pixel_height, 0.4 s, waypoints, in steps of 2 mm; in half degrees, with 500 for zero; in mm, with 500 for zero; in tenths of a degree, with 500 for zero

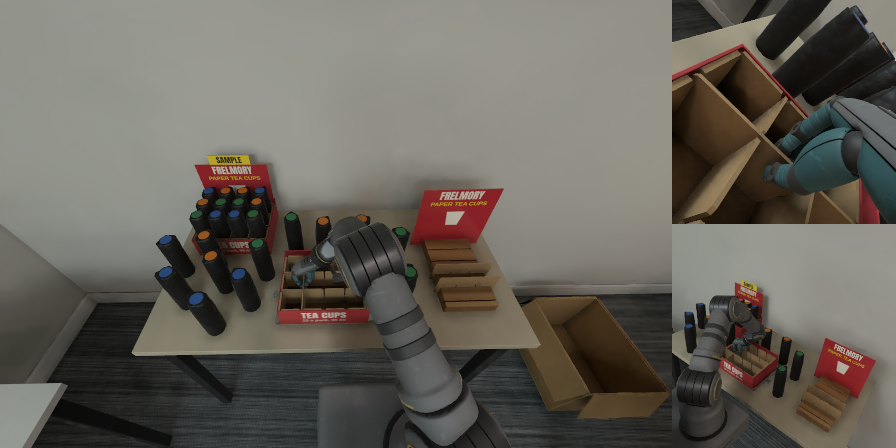R -96 712 447, -4 100 -1, -100 -4 -2, 0, tips 12 33 104, 17 45 105, 3 45 105. Base. Camera 1542, 0 71 70, 100 0 0

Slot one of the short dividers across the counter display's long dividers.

R303283414500500500507t500495500i498505500m500505500 B500500500
